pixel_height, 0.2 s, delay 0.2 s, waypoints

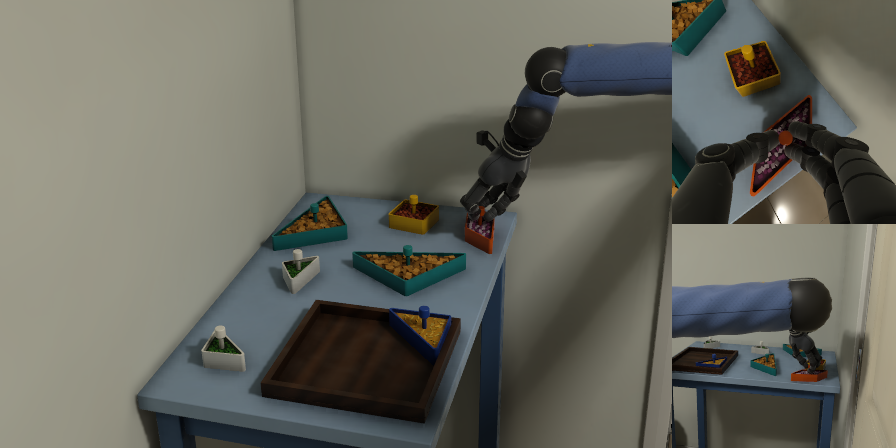R 258 870 1817, -27 88 39, 82 0 58, 8, tips 0 -17 176, 15 15 178, -15 12 178. Base. Camera 931, -2 44 90, 100 4 0

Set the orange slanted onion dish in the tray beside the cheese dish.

R479197096500500500492t500509497i500495499m500495498 B500501500
